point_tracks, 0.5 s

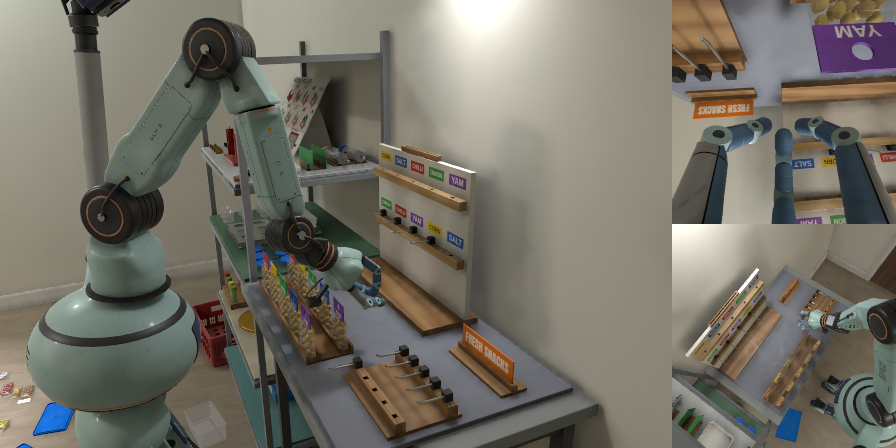R 90 144 1081, 70 50 51, -3 -70 72, 22, tips 0 -25 147, 20 12 147, 8 -5 130. Base. Camera 636, -4 -95 -31
0: (337.7, 264.9, 1.020)
1: (378.2, 298.4, 1.066)
2: (376.5, 283.0, 1.096)
3: (0.000, -0.025, 0.147)
4: (0.020, 0.012, 0.147)
5: (0.008, -0.005, 0.130)
base: (0.000, 0.000, 0.000)

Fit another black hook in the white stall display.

0: (312.6, 305.4, 0.954)
1: (356.8, 340.2, 0.998)
2: (356.0, 322.7, 1.028)
4: (0.019, 0.011, 0.147)
